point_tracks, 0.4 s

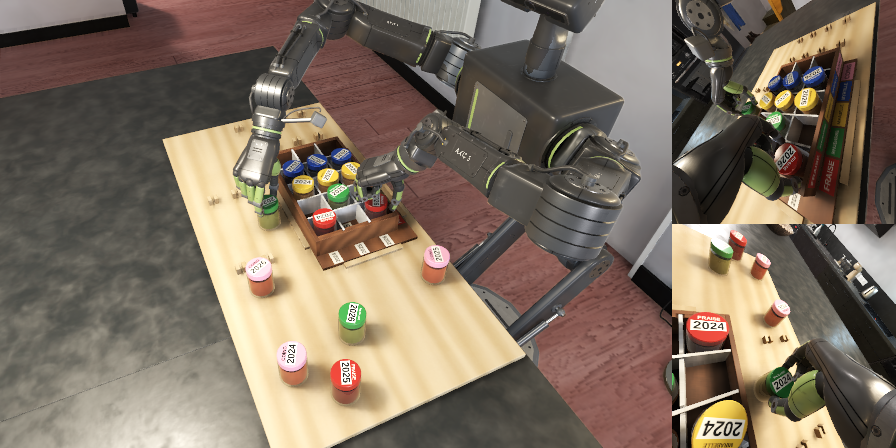R -144 -44 1017, 0 71 70, -35 66 -67, 26, tips 15 18 124, 15 75 125, 6 44 73, -10 40 65, -21 40 59. L 82 -48 1009, -1 71 70, 93 25 -25, 36, tips 15 -11 124, 15 -82 125, 7 -43 68, -10 -41 59, -22 -41 54. Base. Camera 759, 0 -71 -70
0: (259.7, 154.9, 0.933)
1: (270.7, 194.7, 1.032)
2: (260.7, 208.8, 1.001)
3: (0.015, 0.018, 0.124)
4: (0.015, 0.075, 0.125)
5: (0.006, 0.044, 0.073)
6: (-0.010, 0.040, 0.065)
7: (-0.021, 0.040, 0.059)
10: (378.9, 152.4, 0.925)
11: (388.0, 203.1, 1.002)
12: (362.1, 196.5, 1.016)
13: (0.015, -0.011, 0.124)
14: (0.015, -0.082, 0.125)
15: (0.007, -0.043, 0.068)
16: (-0.010, -0.041, 0.059)
17: (-0.022, -0.041, 0.054)
base: (0.000, 0.000, 0.000)

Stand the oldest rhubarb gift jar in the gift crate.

0: (259.9, 153.0, 0.930)
1: (269.2, 195.4, 1.025)
2: (262.6, 204.7, 1.004)
3: (0.016, 0.036, 0.121)
4: (0.017, 0.057, 0.121)
5: (0.006, 0.044, 0.069)
6: (-0.010, 0.040, 0.061)
7: (-0.021, 0.040, 0.055)
10: (378.0, 143.8, 0.909)
11: (387.2, 196.0, 0.986)
12: (361.1, 189.4, 1.000)
13: (0.015, -0.012, 0.124)
15: (0.007, -0.044, 0.074)
16: (-0.010, -0.041, 0.064)
17: (-0.022, -0.040, 0.058)
